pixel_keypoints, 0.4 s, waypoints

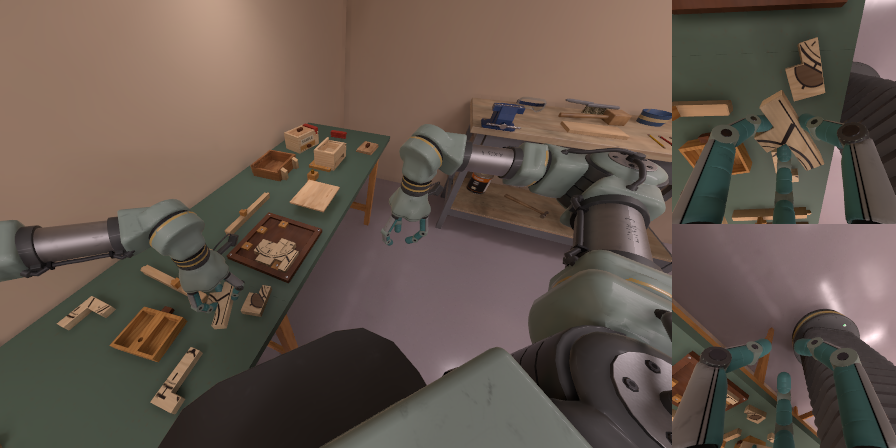R 170 30 592, 0 71 70, 2 70 -71, 39, tips 0 -25 146, 20 11 147, -30 17 147. L -276 175 542, 0 72 70, 100 -6 6, 32, tips 0 27 147, 19 -11 148, -20 -11 148. Base. Camera 606, 0 -71 -70

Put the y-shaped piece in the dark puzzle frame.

R573462500560506496565526505i499501501m500500500 L397545546419593528407585551t500492497i491507496m508506497 B500500500
